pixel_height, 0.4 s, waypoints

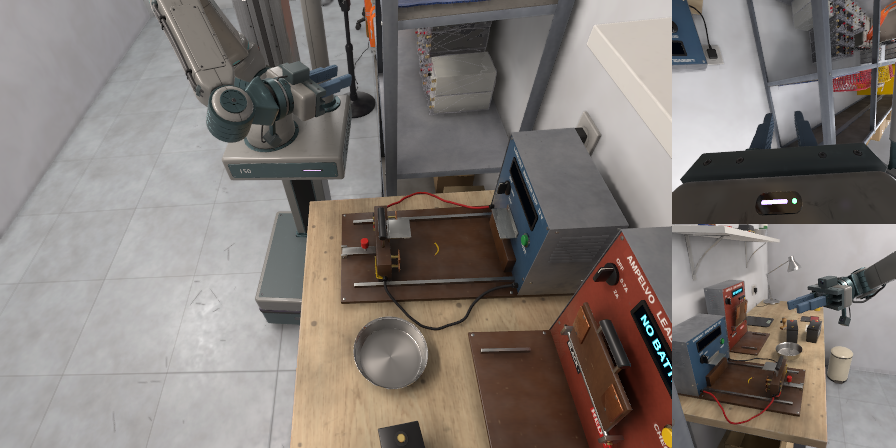R -42 403 675, 76 17 63, -63 -8 77, 30. Camera 791, -9 77 63, 99 11 0

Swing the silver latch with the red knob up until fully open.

R338126312456480513501
